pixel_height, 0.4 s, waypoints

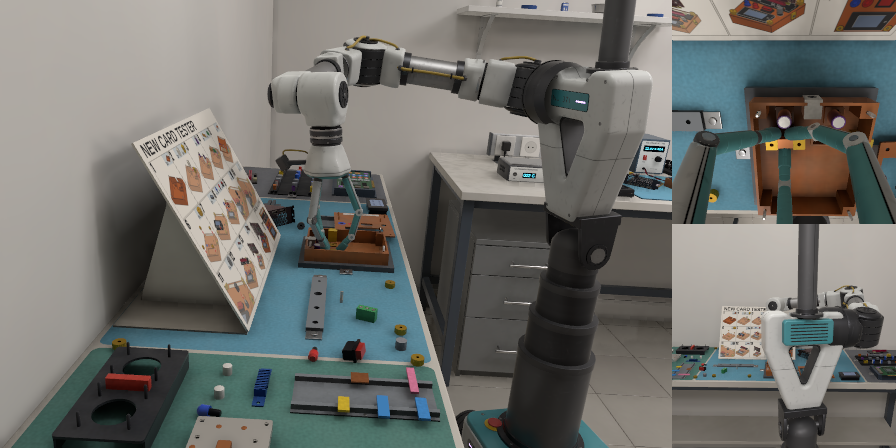R 10 373 1001, 9 100 -1, 51 -3 86, 11, tips 0 -11 199, 8 3 197, -13 9 200. Base. Camera 398, 2 31 95, 100 -6 0

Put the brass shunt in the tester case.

R329249021500500500489t500503499i497501499m509493496 B500500500
